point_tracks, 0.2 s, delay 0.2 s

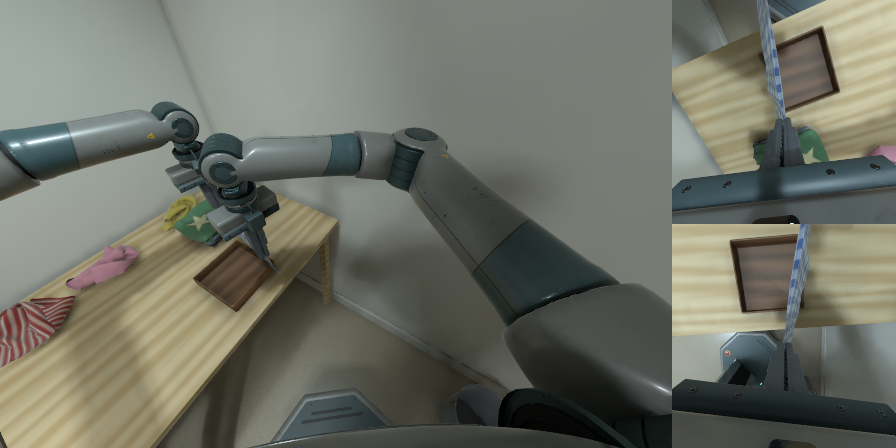R -185 71 562, 0 68 73, 69 -53 50, 2. L -341 -38 664, 0 68 73, -69 53 -50, 2. Base. Camera 661, 0 -68 -73
0: (247.8, 218.0, 0.475)
1: (257.6, 254.0, 0.557)
2: (265.1, 248.8, 0.568)
10: (202.5, 176.5, 0.576)
11: (216.4, 212.2, 0.658)
12: (223.4, 208.5, 0.669)
base: (0.000, 0.000, 0.000)

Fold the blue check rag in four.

0: (246.4, 218.6, 0.474)
1: (256.5, 254.6, 0.556)
2: (264.3, 249.1, 0.567)
10: (201.5, 176.7, 0.575)
11: (215.6, 212.5, 0.658)
12: (222.9, 208.6, 0.669)
base: (-0.004, 0.028, 0.199)
